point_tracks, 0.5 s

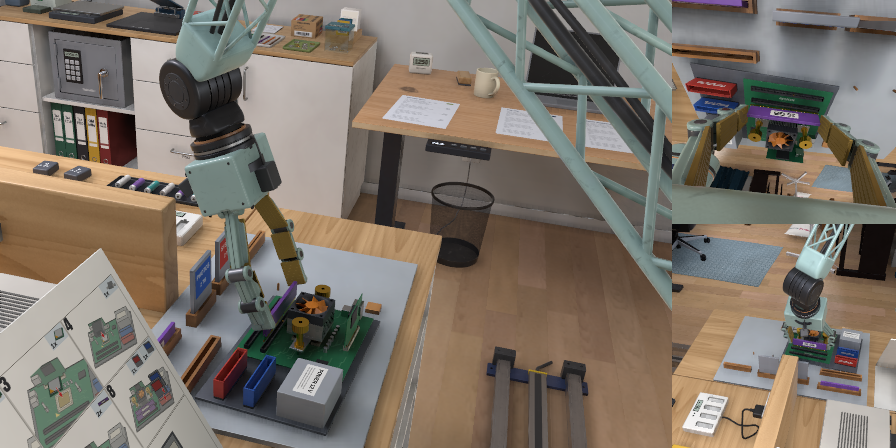R -87 110 1100, 29 90 31, 30 -40 87, 127. Base. Camera 682, 7 -89 -45
0: (252.2, 223.8, 1.063)
1: (259.5, 319.5, 1.036)
2: (294.7, 272.9, 1.164)
base: (0.000, 0.000, 0.000)

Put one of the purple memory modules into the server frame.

0: (251.3, 227.5, 1.064)
1: (260.5, 321.4, 1.043)
2: (293.7, 276.6, 1.161)
